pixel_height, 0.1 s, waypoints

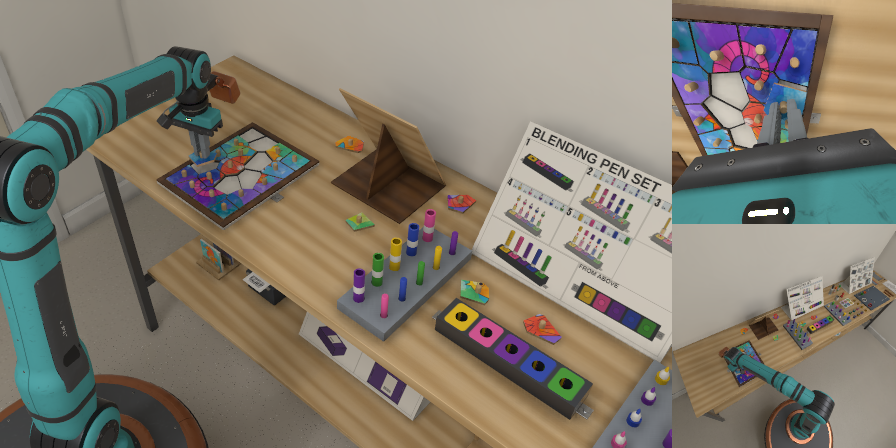R -322 1028 1313, 0 100 0, -90 1 44, 11. Base. Camera 1092, 0 69 72, 100 1 0

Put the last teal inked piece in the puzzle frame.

R202153046501500500489 B500500500
